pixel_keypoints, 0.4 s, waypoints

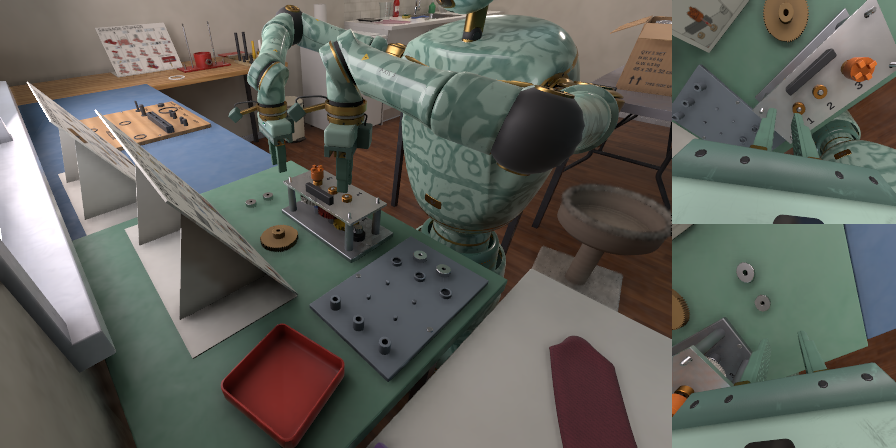R -146 -155 853, 1 80 59, -47 -52 71, 39. L 16 -80 639, 0 81 59, 25 -57 79, 23. Base. Camera 461, -1 -80 -59

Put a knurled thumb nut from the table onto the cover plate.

R425355484432432483429417488 L557373443542460445559474453 B500500500
